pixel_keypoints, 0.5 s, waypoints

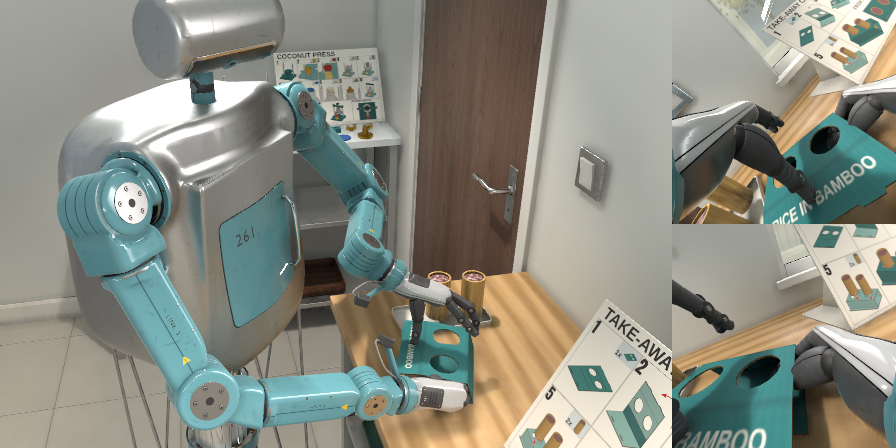R 223 301 1251, 39 9 92, 90 18 -40, 0, tips 19 42 125, 18 52 126, 7 42 67. L 204 210 1278, 33 87 36, -92 22 32, 96, tips 16 11 123, 21 -106 124, 4 -106 125. Base. Camera 843, -1 -89 -45

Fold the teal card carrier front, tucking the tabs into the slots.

R603754502612741502622746502t498512496i502488496m500501497 L587600508575685509634670509t499507497i500500500m500500500 B500500500
